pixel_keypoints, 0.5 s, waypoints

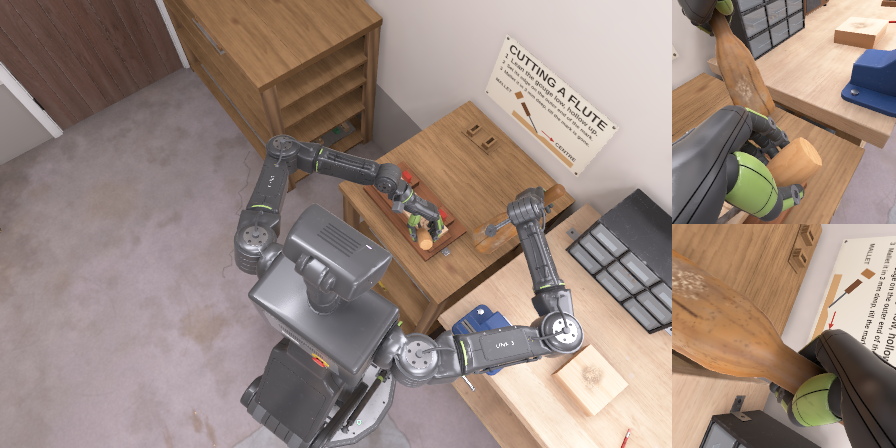R 568 -23 1363, 70 40 59, -10 -77 64, 0, tips 15 49 120, 21 52 125, 4 45 123, -13 47 122, -27 49 109. L 255 39 1406, 6 80 59, -100 4 5, 32, tips 15 -23 124, 22 -71 125, 4 -69 125, -12 -66 121, -28 -67 109. Base. Camera 2278, -2 -42 -91

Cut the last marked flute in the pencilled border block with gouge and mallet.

R685477453692523464688515465t508536474i497470483m502491494r500500500l499500500 L589467500580519499593518500t505464486i499522493m500510497r500503499l500499500 B500500500
